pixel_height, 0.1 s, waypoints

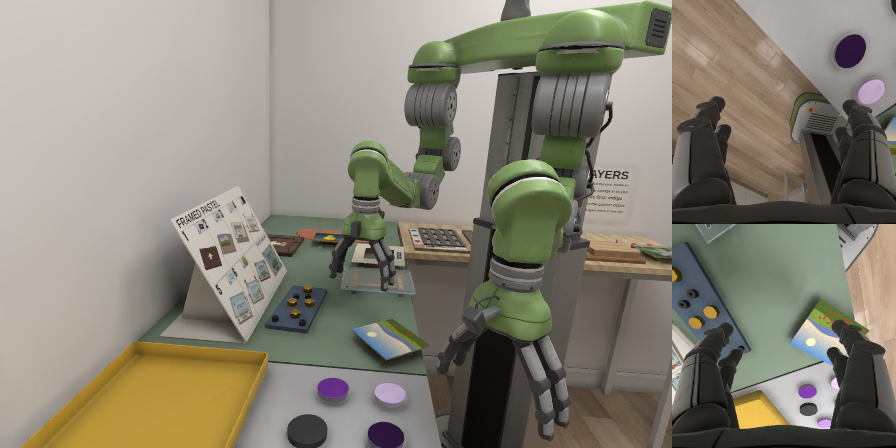R 71 347 867, 0 100 1, 88 0 -48, 112, tips 18 -66 149, 18 63 150, -18 63 150, -18 -63 150. L 225 339 467, 0 100 0, -60 0 80, 126, tips 18 74 147, 18 -74 147, -18 -74 147, -18 74 147. Base. Camera 478, 1 26 97, 100 -4 0

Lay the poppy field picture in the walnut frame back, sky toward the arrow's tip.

R371287113499458500495t500505500i500492500m500492500r500508500 L496387139501500499500 B500500500
